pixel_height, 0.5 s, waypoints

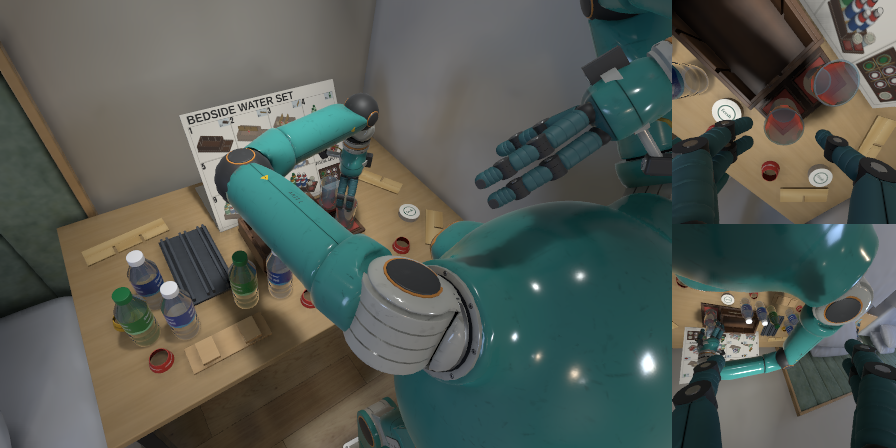R 208 251 325, -62 78 9, -46 -28 -84, 126, tips 0 -75 146, 12 74 147, -12 74 147. L 86 647 677, 0 100 1, 20 -1 98, 68, tips 0 44 146, 12 -42 147, -12 -42 146. Base. Camera 775, 6 75 66, 100 -9 0

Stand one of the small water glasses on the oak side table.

R503163525t500500500i500500500m500500500 L346203092500501500495t500496500i500503500m500503500 B500500500
